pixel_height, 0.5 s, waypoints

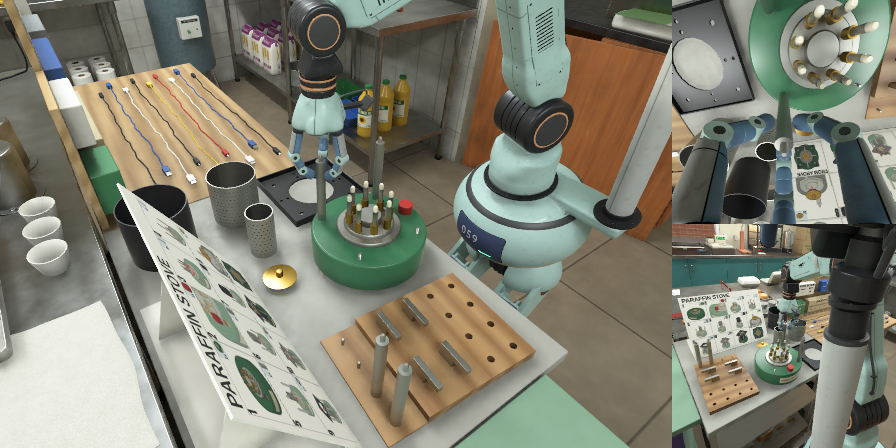R -28 437 681, 0 100 0, -13 0 -99, 23, tips 0 -20 146, 17 10 146, -17 10 146. Base. Camera 627, 0 64 77, 100 0 0

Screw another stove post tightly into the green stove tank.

R320168189500401500491t500504500i496498500m504498500 B500500500
